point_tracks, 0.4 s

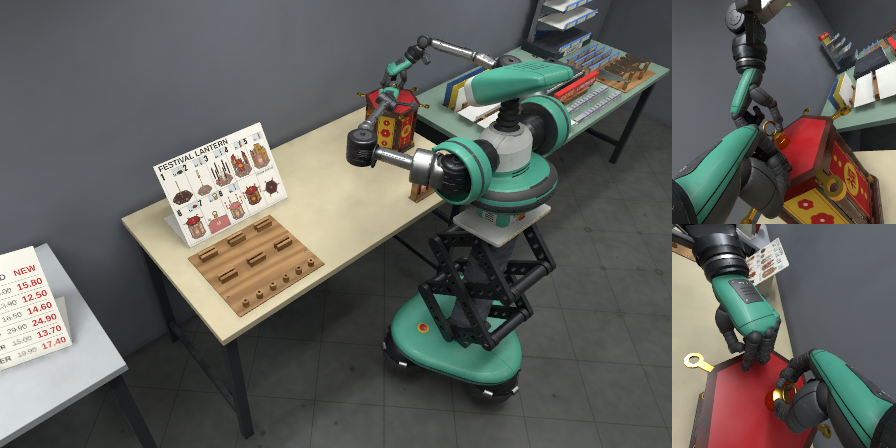R 234 -538 2114, -3 72 69, -99 9 -14, 15, tips 14 32 122, 22 60 123, 6 65 123, -10 40 62, -21 40 56. L 223 -462 2082, 6 34 94, -18 93 -32, 0, tips 21 -44 80, 17 -51 125, 6 -44 74, -10 -40 67, -22 -39 60. Base. Camera 1323, 3 -72 -69
0: (396.3, 62.0, 2.031)
1: (397.3, 89.5, 2.116)
2: (388.8, 90.0, 2.112)
3: (0.014, 0.032, 0.122)
4: (0.022, 0.060, 0.123)
5: (0.006, 0.065, 0.123)
6: (-0.010, 0.040, 0.062)
7: (-0.021, 0.040, 0.056)
10: (392.5, 89.3, 1.970)
11: (390.7, 108.9, 2.079)
12: (391.4, 104.5, 2.086)
13: (0.021, -0.044, 0.080)
14: (0.017, -0.051, 0.125)
15: (0.006, -0.044, 0.074)
16: (-0.010, -0.040, 0.067)
17: (-0.022, -0.039, 0.060)
base: (0.000, 0.000, 0.000)

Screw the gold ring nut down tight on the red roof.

0: (395.6, 63.6, 2.035)
1: (394.7, 92.1, 2.114)
2: (390.4, 90.6, 2.122)
3: (0.016, 0.037, 0.122)
4: (0.023, 0.062, 0.124)
5: (0.006, 0.062, 0.124)
6: (-0.010, 0.041, 0.058)
7: (-0.021, 0.040, 0.053)
10: (392.2, 90.5, 1.974)
11: (390.5, 110.2, 2.083)
12: (391.2, 105.9, 2.090)
13: (0.022, -0.044, 0.080)
14: (0.016, -0.046, 0.124)
16: (-0.010, -0.040, 0.066)
base: (0.000, 0.000, 0.001)
